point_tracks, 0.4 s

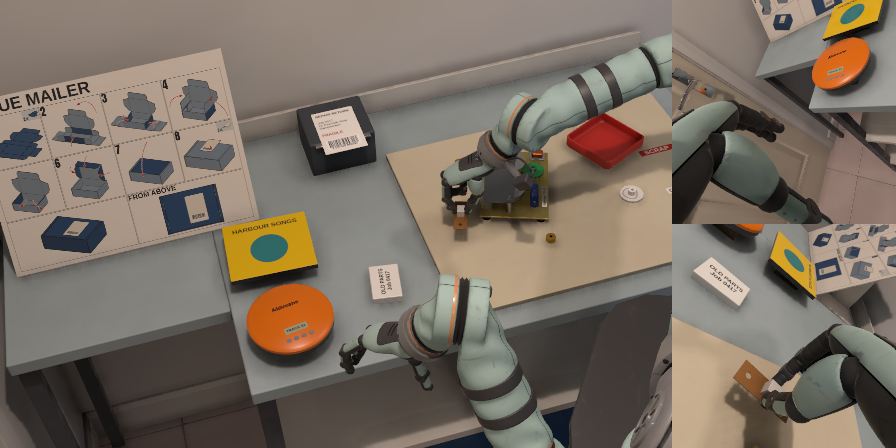R 204 -26 1622, 8 70 71, -98 -6 16, 1, tips 13 30 105, 14 49 105, 5 38 53. L 67 187 1251, 8 70 71, 91 23 -33, 81, tips 13 10 103, 18 -89 104, 3 -89 105. Base. Camera 1222, -8 -70 -71
0: (461.0, 152.0, 1.536)
1: (466.6, 207.4, 1.620)
2: (453.6, 206.8, 1.623)
3: (0.013, 0.030, 0.105)
4: (0.014, 0.049, 0.105)
5: (0.005, 0.038, 0.053)
10: (383.7, 311.1, 1.166)
11: (426.0, 383.0, 1.235)
12: (351.4, 360.6, 1.268)
13: (0.013, 0.010, 0.103)
14: (0.018, -0.089, 0.104)
15: (0.003, -0.089, 0.105)
base: (0.000, 0.000, 0.000)

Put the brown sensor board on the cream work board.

0: (458.2, 174.5, 1.557)
1: (463.8, 228.1, 1.641)
2: (451.5, 227.3, 1.644)
3: (0.014, 0.041, 0.101)
4: (0.015, 0.039, 0.101)
10: (384.0, 311.1, 1.166)
11: (426.2, 382.9, 1.235)
12: (351.6, 360.4, 1.268)
